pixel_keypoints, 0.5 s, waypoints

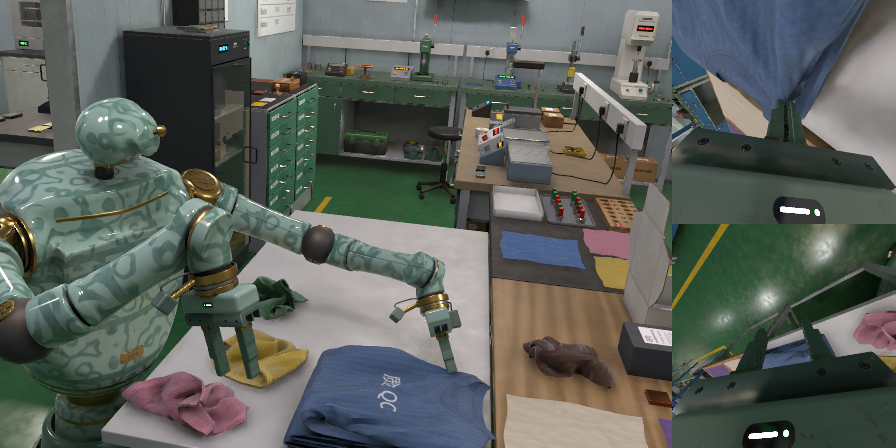R -144 209 960, 20 96 19, -83 7 56, 49. L 241 301 1378, 23 94 -26, 15 23 96, 3. Base. Camera 1599, 5 -94 -34

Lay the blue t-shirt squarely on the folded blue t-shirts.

R381597500 L598628500613711507613711494 B500500500
